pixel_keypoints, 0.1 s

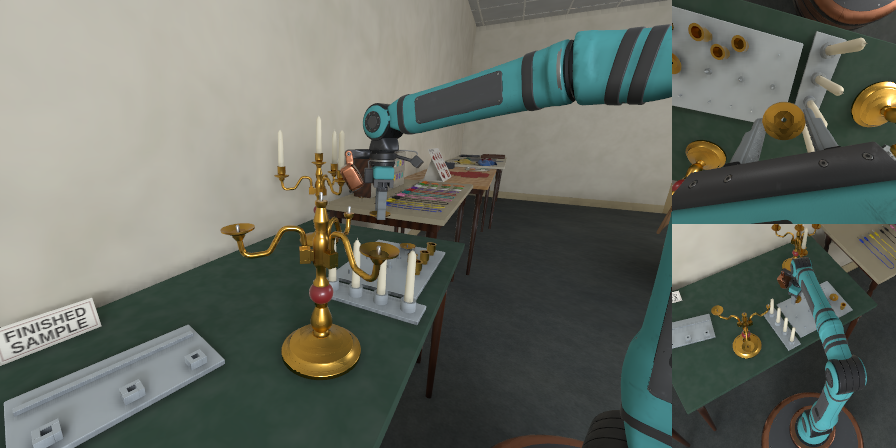R 116 -32 805, -1 96 28, -5 28 -96, 54. Base. Camera 411, 1 -96 -28

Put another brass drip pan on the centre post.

R537388418535460418536468424 B500500500
